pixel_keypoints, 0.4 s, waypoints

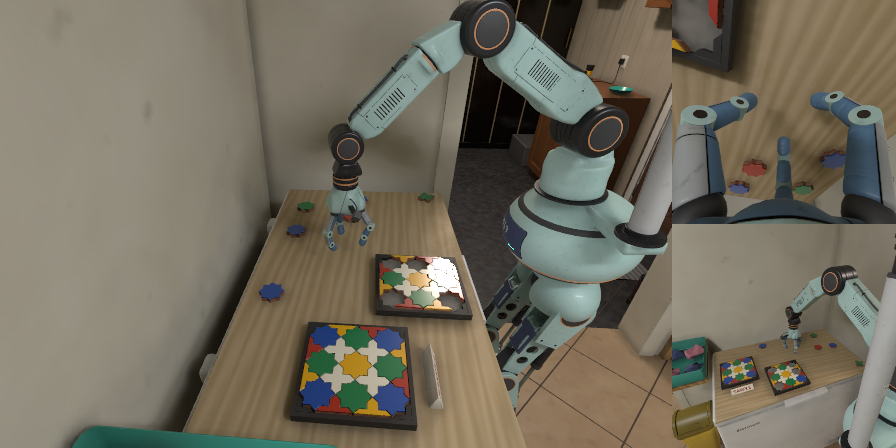R 25 37 949, 2 85 52, -96 -12 23, 69, tips 0 -42 146, 37 21 146, -37 21 147. Base. Camera 591, -1 -85 -52

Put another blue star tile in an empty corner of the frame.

R459436594478499585447489594t500500500i500500500m500500500 B500500500
